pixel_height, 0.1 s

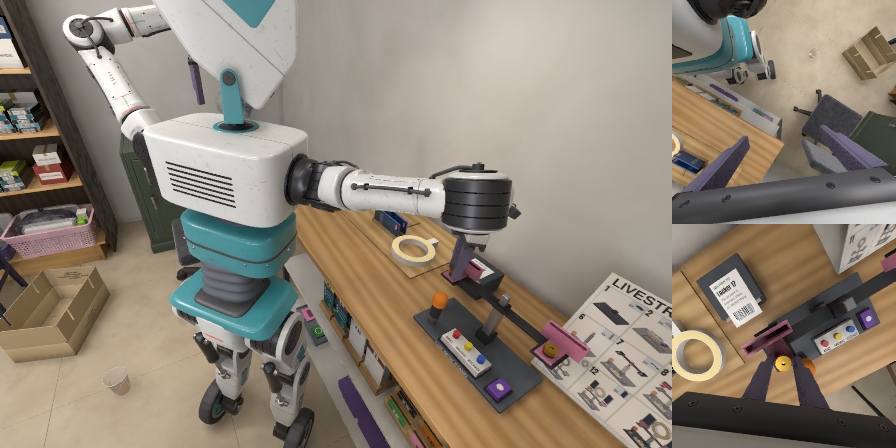R 365 547 616, 0 100 0, -18 0 -98, 35. L -376 247 1043, 0 100 0, -93 0 37, 128. Base. Camera 720, 3 56 83, 100 -6 0

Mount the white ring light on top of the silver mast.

R455269173500447500500 L217103472 B500500500
